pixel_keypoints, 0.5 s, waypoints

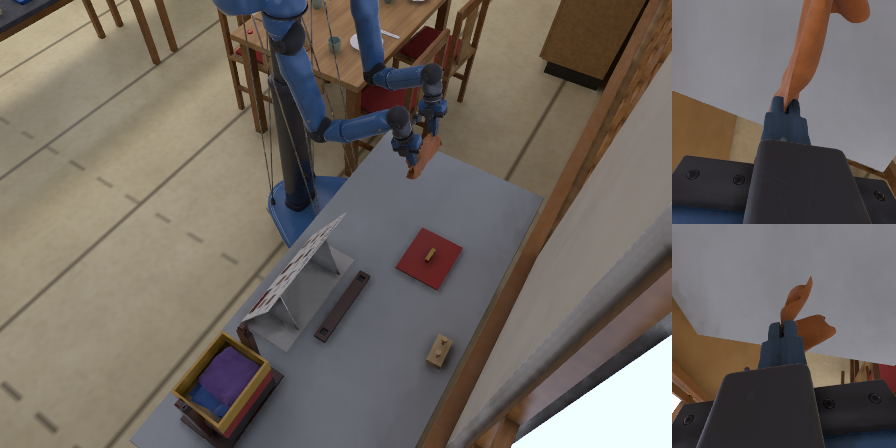R 277 -227 1732, 35 52 78, -85 -18 50, 2. L 366 -346 1818, 14 79 59, -85 -21 48, 3. Base. Camera 1531, 0 -58 -82

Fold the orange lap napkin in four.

R570361489580396488578395485 L600305490600351487602351489 B500500500
